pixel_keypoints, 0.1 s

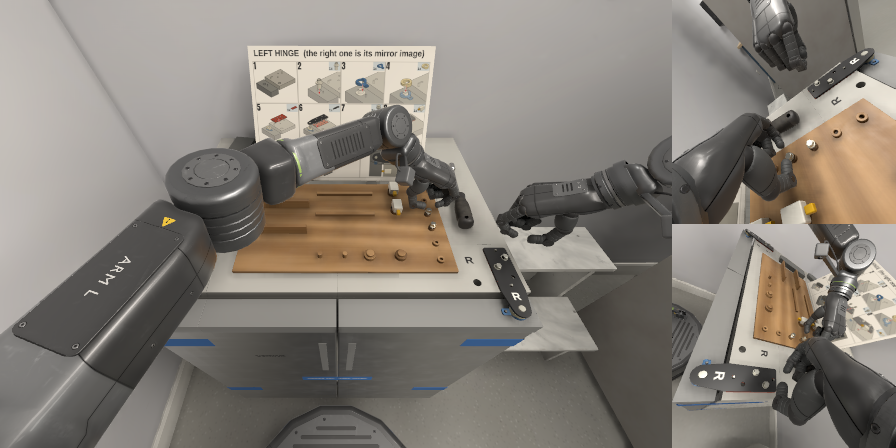R 340 28 503, 0 66 76, -91 -32 28, 6, tips 17 32 106, 18 62 108, 6 43 74, -10 40 66, -22 39 60. L 208 -37 606, 9 65 75, -100 8 6, 8, tips 18 -30 107, 18 -64 108, 6 -44 74, -10 -40 66, -21 -39 59. Base. Head 0 43. Camera 466, 0 -65 -76

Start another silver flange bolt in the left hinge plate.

R721449500691526499672517502t499500500i500500500m500500500r500500500l500500500 L602411504585477504598475503t500501500i500500500m500500500r500500500l500500500 B500500500
